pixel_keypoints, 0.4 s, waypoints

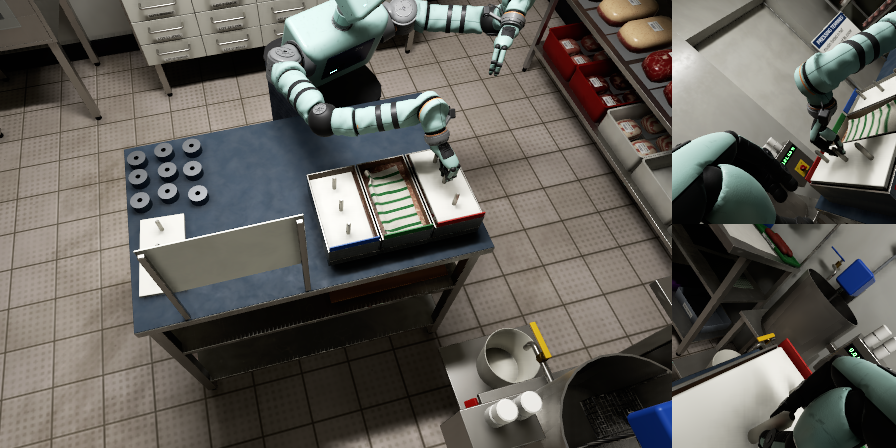R 303 -133 1352, 3 53 85, 49 74 -47, 1, tips 13 30 104, 13 49 105, 6 38 52. L 436 -429 1357, -14 81 57, 28 -52 81, 24, tips 12 -21 105, 18 -57 105, 4 -57 105. Base. Camera 2075, 0 -50 -87

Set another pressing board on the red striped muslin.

R614387505606427503608432506t501512496i502487495m500500500 L670201500t500499500i500500500m500500500 B500500500
